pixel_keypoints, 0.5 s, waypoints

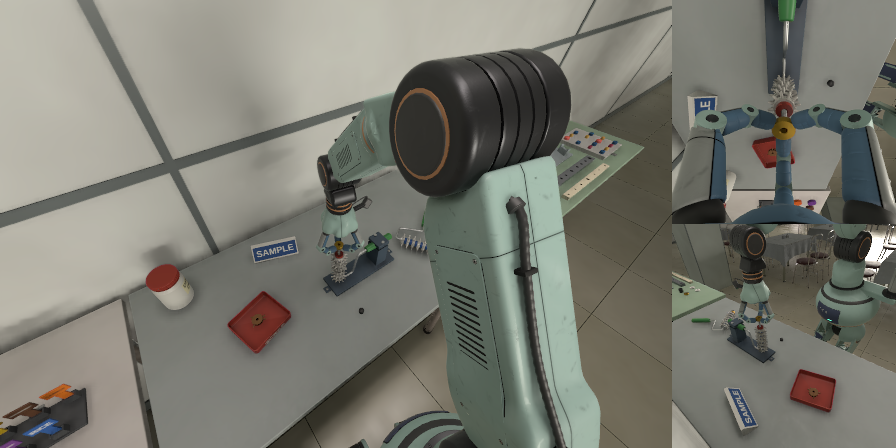R 8 64 737, 1 69 72, 13 71 -69, 20, tips 0 -18 132, 16 8 132, -15 8 131. Base. Camera 755, 0 -69 -73

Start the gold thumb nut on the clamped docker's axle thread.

R502494516501534508503545522t500505497i490495494m510495494 B500500500
